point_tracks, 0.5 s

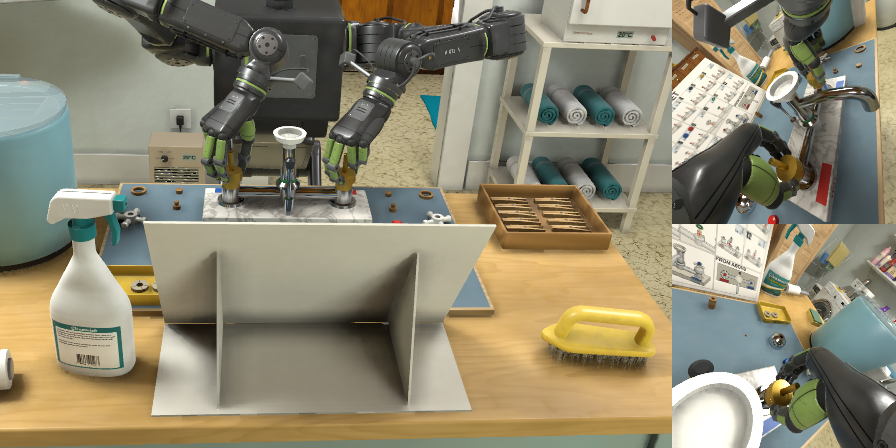R -185 -95 1420, -6 87 49, -65 34 -68, 31, tips 14 23 124, 24 68 126, 6 70 125, -10 42 57, -22 41 51. L 17 -93 1443, -7 86 50, 65 -34 68, 31, tips 16 -23 124, 24 -70 125, 6 -68 125, -10 -42 57, -21 -41 51. Base. Camera 744, 7 -86 -50
0: (230.2, 105.6, 1.361)
1: (240.9, 165.2, 1.437)
2: (219.6, 173.6, 1.403)
3: (0.014, 0.023, 0.124)
4: (0.024, 0.068, 0.126)
5: (0.006, 0.070, 0.125)
6: (-0.010, 0.042, 0.057)
7: (-0.022, 0.041, 0.051)
10: (349.8, 109.2, 1.383)
11: (353.3, 167.4, 1.460)
12: (335.2, 175.7, 1.426)
13: (0.016, -0.023, 0.124)
14: (0.024, -0.070, 0.125)
15: (0.006, -0.068, 0.125)
16: (-0.010, -0.042, 0.057)
17: (-0.021, -0.041, 0.051)
base: (0.000, 0.000, 0.000)

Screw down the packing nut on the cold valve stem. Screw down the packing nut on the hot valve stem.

0: (230.6, 105.7, 1.360)
1: (241.4, 164.6, 1.439)
2: (219.8, 174.2, 1.401)
3: (0.014, 0.020, 0.124)
4: (0.024, 0.071, 0.126)
5: (0.007, 0.072, 0.125)
6: (-0.009, 0.041, 0.056)
7: (-0.021, 0.040, 0.052)
10: (349.4, 108.6, 1.383)
11: (353.3, 166.3, 1.462)
12: (335.2, 175.7, 1.424)
13: (0.016, -0.021, 0.124)
14: (0.023, -0.073, 0.125)
15: (0.006, -0.072, 0.125)
16: (-0.011, -0.042, 0.056)
